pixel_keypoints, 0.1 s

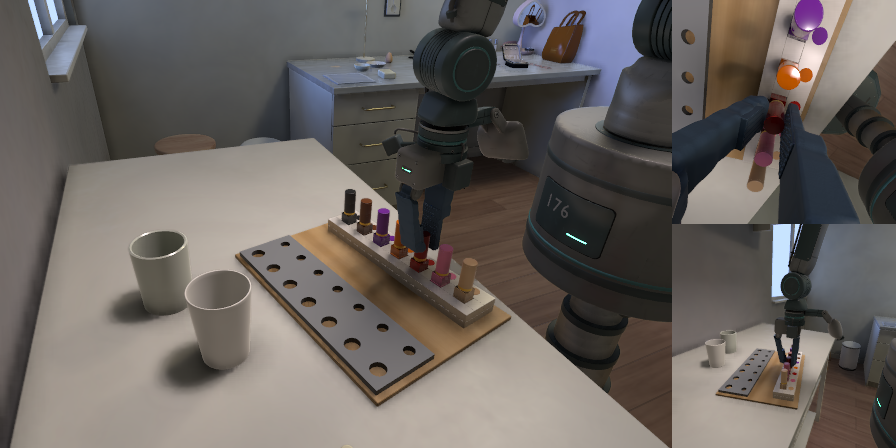R 134 23 657, -3 87 50, 80 -28 53, 18. Base. Camera 419, 3 -87 -50

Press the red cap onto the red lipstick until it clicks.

R599421510584534516593528502 B500500500
